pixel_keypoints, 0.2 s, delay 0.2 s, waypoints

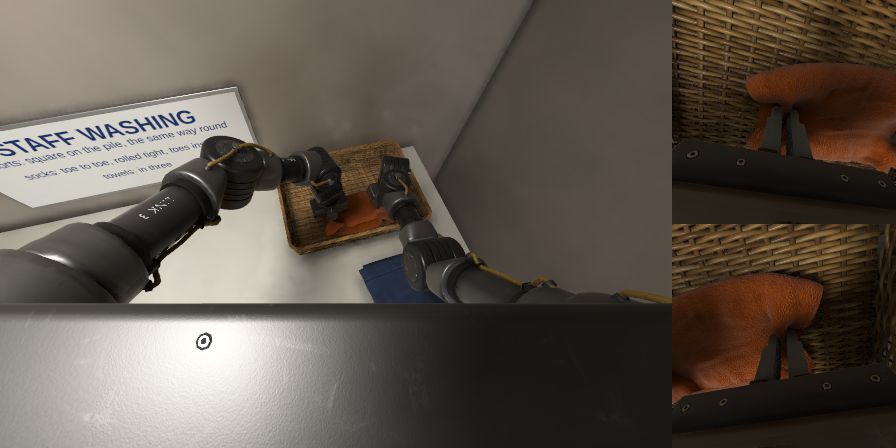R 158 -72 913, -2 39 92, 96 -26 13, 9. L -16 -26 890, 6 36 93, 96 -29 5, 7. Base. Head 0 63. Camera 818, 0 -45 -89

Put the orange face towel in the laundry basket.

R551442502538470501549466502 L490465500498486500489490499 B500500500 E499500
